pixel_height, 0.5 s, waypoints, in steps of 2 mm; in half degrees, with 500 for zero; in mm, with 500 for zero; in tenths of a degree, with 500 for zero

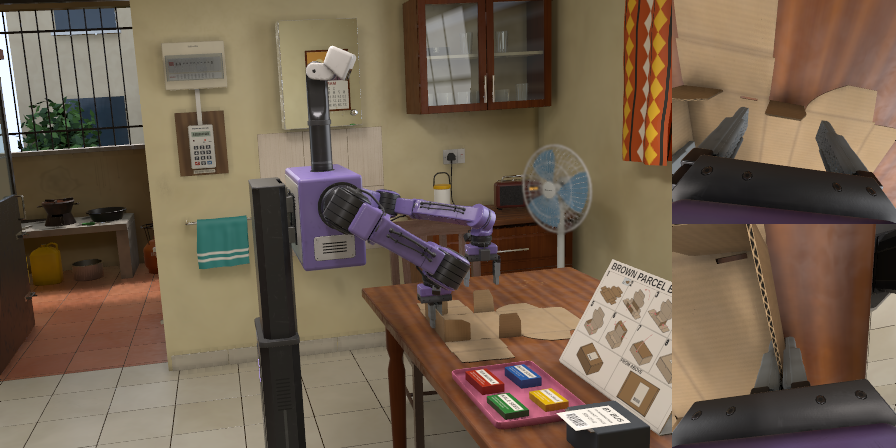R 265 694 2012, 1 100 0, -99 1 -13, 7. L 439 615 2170, -1 100 0, 99 1 11, 88. Base. Camera 1476, -1 18 98, 100 6 0

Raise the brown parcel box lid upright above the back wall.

R434326385499496501493 L482299398500501499500 B500500500
